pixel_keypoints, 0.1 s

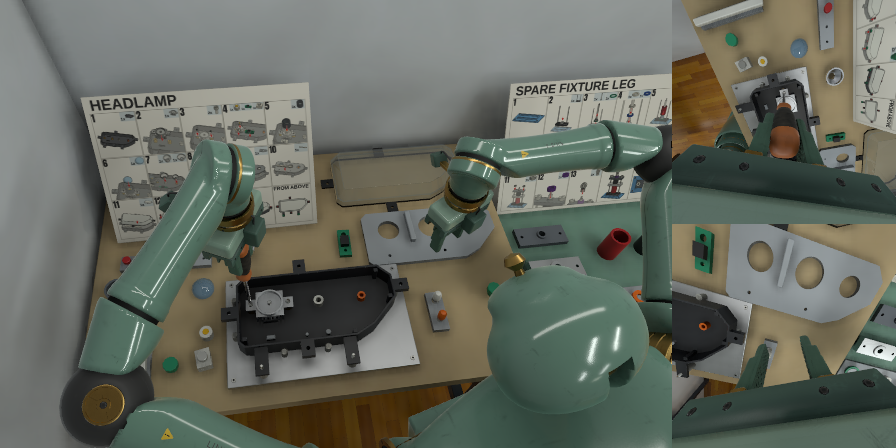R 207 26 936, -4 57 82, 80 -48 37, 44. L -153 55 804, -4 58 82, 32 -77 56, 29. Base. Camera 902, 4 -57 -82

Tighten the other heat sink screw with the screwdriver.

R625461500 L395484499404542490405557510
